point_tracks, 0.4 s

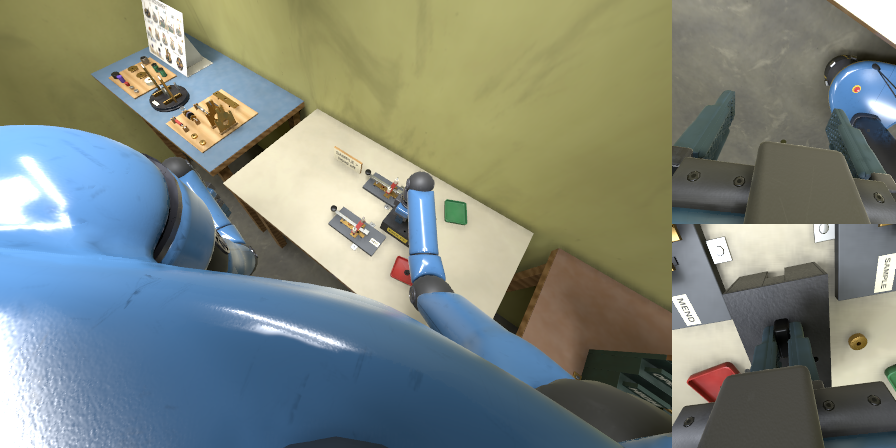R 251 -22 869, 0 43 90, 63 -70 33, 14. L -451 -56 839, 0 43 90, 93 34 -16, 94. Base. Camera 855, 0 -43 -90
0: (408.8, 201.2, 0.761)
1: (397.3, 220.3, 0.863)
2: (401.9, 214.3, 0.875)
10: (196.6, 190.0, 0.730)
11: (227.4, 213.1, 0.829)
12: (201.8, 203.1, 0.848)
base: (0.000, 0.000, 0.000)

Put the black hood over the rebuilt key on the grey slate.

0: (409.5, 199.9, 0.753)
1: (398.8, 218.0, 0.858)
2: (401.6, 214.4, 0.865)
10: (196.6, 190.0, 0.730)
11: (227.4, 213.1, 0.829)
12: (201.8, 203.2, 0.848)
